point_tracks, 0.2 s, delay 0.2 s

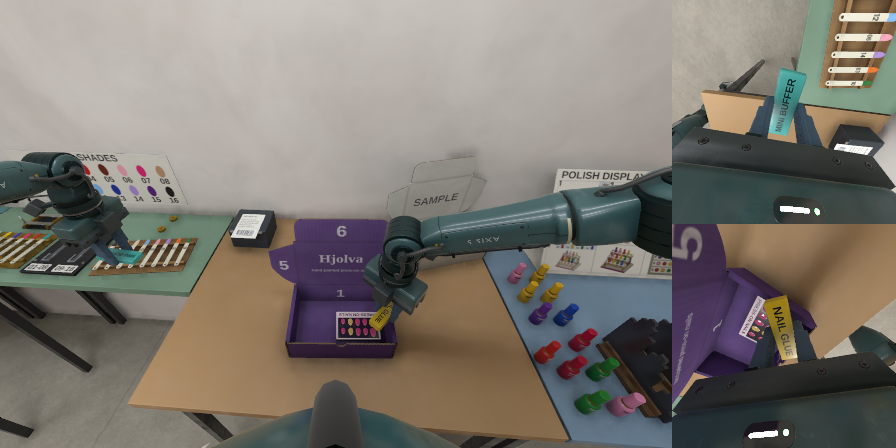R 108 183 557, 0 76 65, 72 46 -53, 26. L -488 67 589, 0 77 64, 16 -64 76, 30. Base. Head 0 40. Camera 1433, 0 -77 -64
0: (394.7, 273.7, 0.479)
1: (377.5, 302.8, 0.569)
2: (395.1, 316.4, 0.545)
10: (85.0, 210.1, 0.512)
11: (126.2, 244.9, 0.608)
12: (108.9, 260.9, 0.570)
base: (0.000, 0.000, 0.000)
head: (-0.002, 0.699)

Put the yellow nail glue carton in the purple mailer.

0: (379.6, 270.9, 0.488)
1: (363.1, 304.5, 0.570)
2: (383.6, 308.6, 0.563)
10: (84.9, 210.0, 0.512)
11: (125.8, 245.3, 0.607)
12: (109.3, 260.5, 0.571)
